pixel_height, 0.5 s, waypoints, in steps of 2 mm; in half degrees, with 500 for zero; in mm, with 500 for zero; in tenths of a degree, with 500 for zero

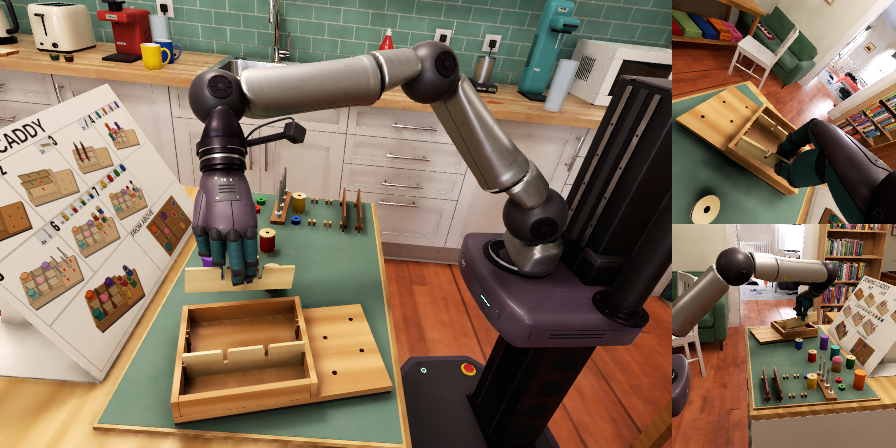R -96 350 428, 2 100 -5, 28 -6 -96, 0, tips 15 40 124, 23 54 125, 7 54 126, -10 43 56, -22 41 51. Base. Camera 1310, 5 52 85, 100 -10 0

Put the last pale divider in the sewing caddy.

R241278474t501509497i499495498m499495497r500500501l500500500 B500500500
